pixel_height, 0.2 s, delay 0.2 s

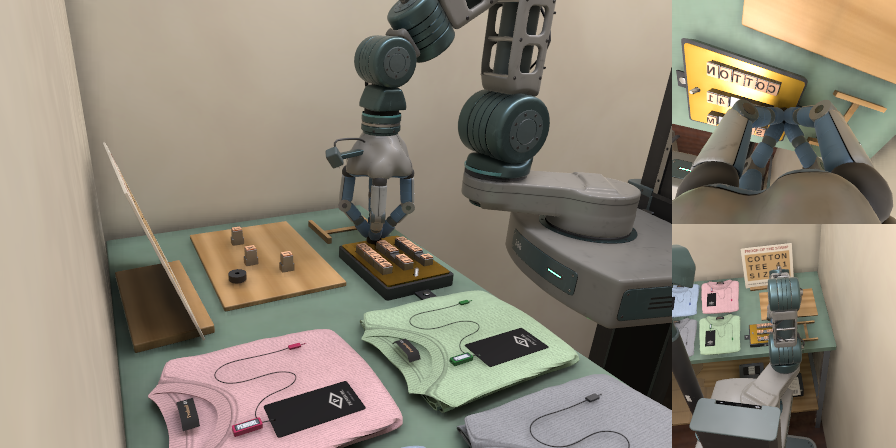R 71 305 743, 0 100 0, 3 0 100, 6, tips 0 -12 155, 12 0 156, 0 13 156, -12 0 156. Base. Camera 353, 1 37 93, 100 -2 0

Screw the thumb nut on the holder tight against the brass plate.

R374224054500501500501t500495502i504500502m500504502r496500502 B500500500
